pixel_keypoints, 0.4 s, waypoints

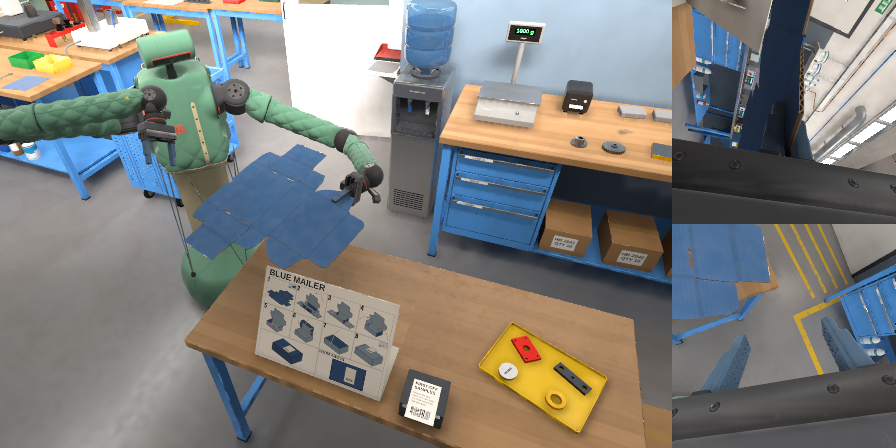R -569 -203 1410, 15 99 -4, -53 5 -84, 78. L -2 -76 1459, -64 48 -60, 9 -73 -68, 2. Base. Camera 1212, -4 -76 -65

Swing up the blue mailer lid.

R343392581358439554343426559 L520474541500495545499499540 B500500500
